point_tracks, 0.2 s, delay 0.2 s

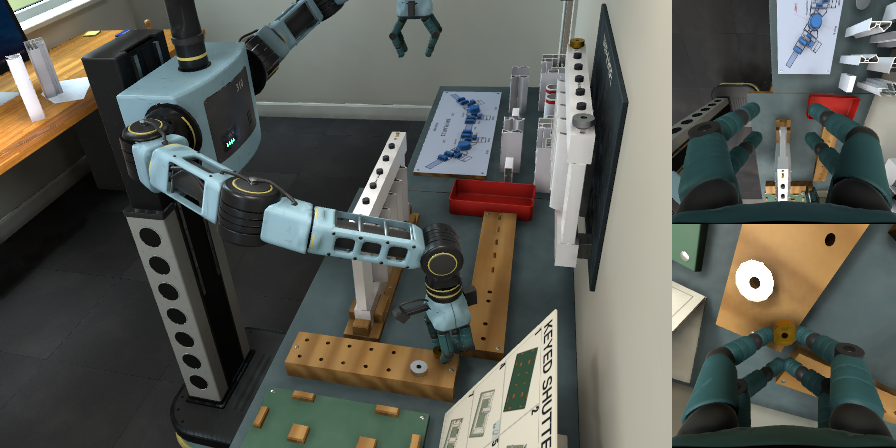R 203 219 1063, 18 80 57, -22 -53 82, 18, tips 19 -16 130, 19 18 131, -19 6 126, -19 -6 126. L 197 -429 1469, 11 83 55, 95 8 -30, 50, tips 18 33 131, 19 -33 131, -19 -33 131, -19 33 131. Base. Camera 834, -10 -82 -56
0: (444.1, 296.8, 0.995)
1: (453.7, 353.9, 1.047)
2: (445.6, 339.0, 1.078)
3: (0.019, -0.016, 0.130)
4: (0.019, 0.018, 0.131)
5: (-0.019, 0.006, 0.126)
6: (-0.019, -0.006, 0.126)
10: (413.5, -2.6, 1.403)
11: (429.4, 47.9, 1.459)
12: (401.3, 48.2, 1.480)
13: (0.018, 0.033, 0.131)
14: (0.019, -0.033, 0.131)
15: (-0.019, -0.033, 0.131)
16: (-0.019, 0.033, 0.131)
base: (0.000, 0.000, 0.000)

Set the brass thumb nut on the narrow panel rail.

0: (443.7, 293.1, 0.991)
1: (451.8, 347.8, 1.050)
2: (446.7, 338.5, 1.069)
3: (0.019, -0.002, 0.125)
4: (0.019, -0.006, 0.121)
5: (-0.019, -0.004, 0.121)
6: (-0.019, 0.004, 0.121)
13: (0.018, 0.033, 0.130)
